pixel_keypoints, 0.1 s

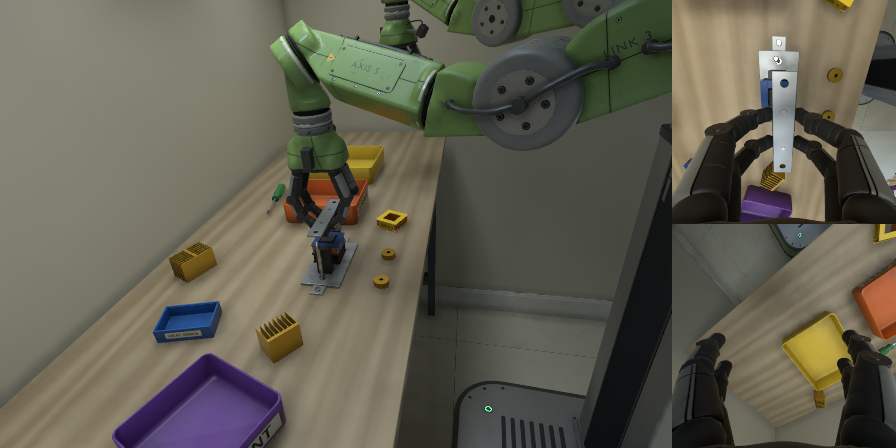R 160 -352 1019, 11 87 48, -77 38 -51, 126, tips 18 -74 147, 18 74 147, -18 74 147, -18 -74 147. L -17 -13 684, 11 87 49, 95 4 -29, 19, tips 19 17 146, 18 -18 146, -18 -18 146, -18 17 146. Base. Camera 435, -11 -87 -49

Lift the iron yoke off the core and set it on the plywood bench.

R560214499m500500500 L486400425502508435488506430t500473487i500537479m500536481r500464480 B500500500
